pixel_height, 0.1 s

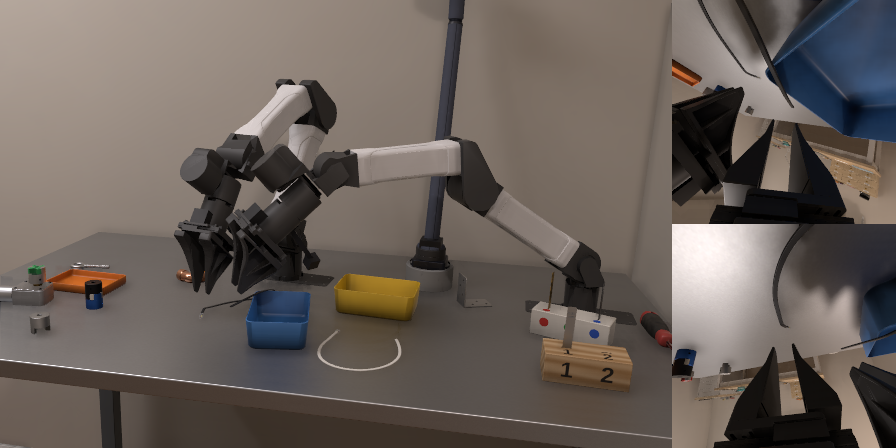R -226 382 1103, -22 80 -56, 94 2 -35, 21. L -150 353 1042, -71 67 -22, 48 22 -85, 25. Camera 434, 1 23 97, 100 -3 0

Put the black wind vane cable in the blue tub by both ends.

R203290043 L239283079500500500500
